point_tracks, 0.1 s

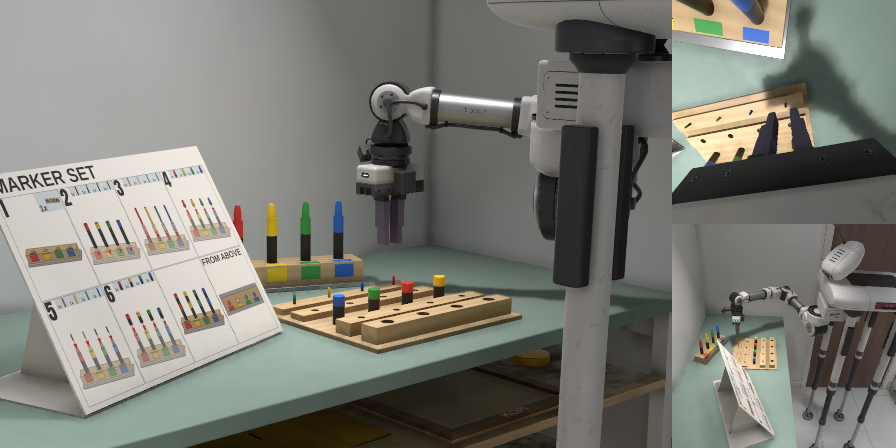R 89 21 1842, -1 99 16, 76 -10 64, 18. Base. Camera 429, 1 -99 -17
0: (389.5, 163.6, 1.823)
1: (380.1, 236.8, 1.830)
2: (396.8, 234.5, 1.854)
base: (0.000, 0.000, 0.000)

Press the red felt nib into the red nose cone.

0: (392.5, 182.3, 1.821)
1: (383.1, 255.5, 1.828)
2: (399.7, 252.9, 1.852)
